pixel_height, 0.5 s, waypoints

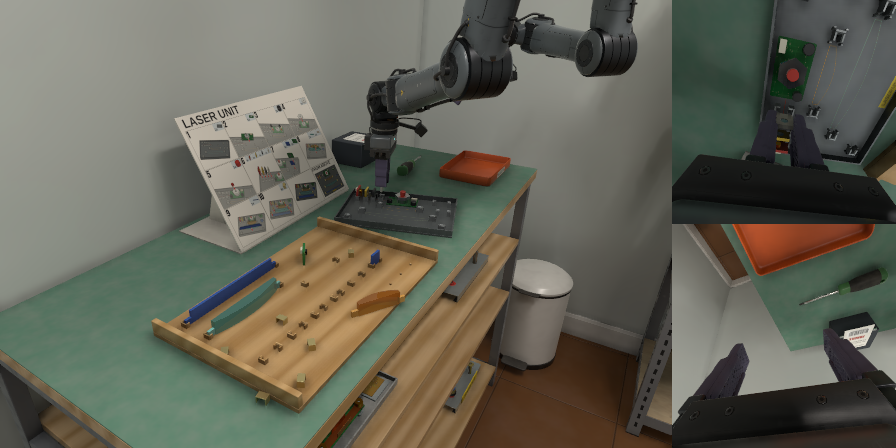R 386 296 1473, -36 88 32, -65 0 -76, 94. L 115 438 1151, 0 100 0, -27 0 -96, 21. Base. Camera 499, 0 44 90, 100 0 0

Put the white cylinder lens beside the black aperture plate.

R464095203500500500500 L381183050500500500479 B500500500
